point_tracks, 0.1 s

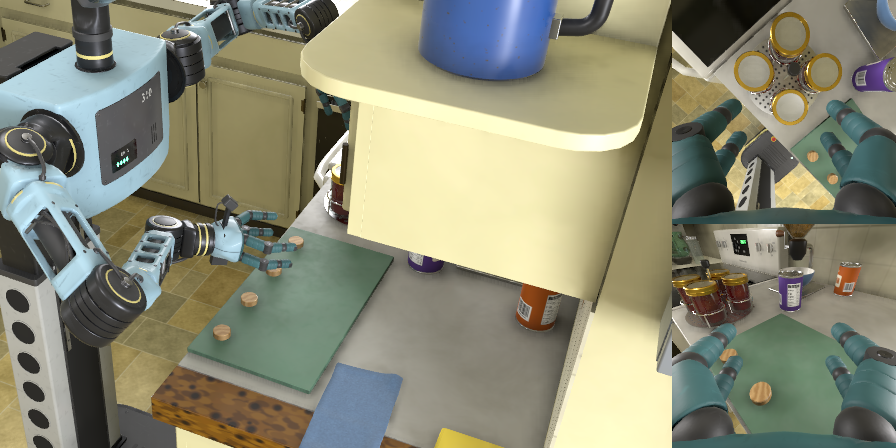R -110 29 1606, 89 1 46, 38 54 -75, 88, tips 19 -52 131, 19 52 131, -19 52 131, -19 -52 132. L 20 -233 1794, 26 77 58, 45 43 -78, 79, tips 18 48 131, 19 -47 131, -19 -47 131, -19 47 131. Base. Camera 1041, 7 -83 -56
0: (215.9, 238.3, 1.550)
1: (267.2, 222.9, 1.647)
2: (286.4, 254.9, 1.565)
3: (0.019, -0.052, 0.131)
4: (0.019, 0.052, 0.131)
5: (-0.019, 0.052, 0.131)
6: (-0.019, -0.052, 0.132)
10: (329.6, 61.8, 1.725)
11: (355.8, 120.0, 1.756)
12: (334.2, 104.4, 1.833)
13: (0.018, 0.048, 0.131)
14: (0.019, -0.047, 0.131)
15: (-0.019, -0.047, 0.131)
16: (-0.019, 0.047, 0.131)
base: (0.000, 0.000, 0.000)

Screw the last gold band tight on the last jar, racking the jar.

0: (216.1, 238.3, 1.550)
1: (267.4, 222.9, 1.647)
2: (286.6, 255.0, 1.565)
3: (0.019, -0.053, 0.131)
10: (322.9, 57.4, 1.725)
11: (354.3, 113.1, 1.755)
12: (333.1, 99.1, 1.834)
15: (-0.019, -0.048, 0.131)
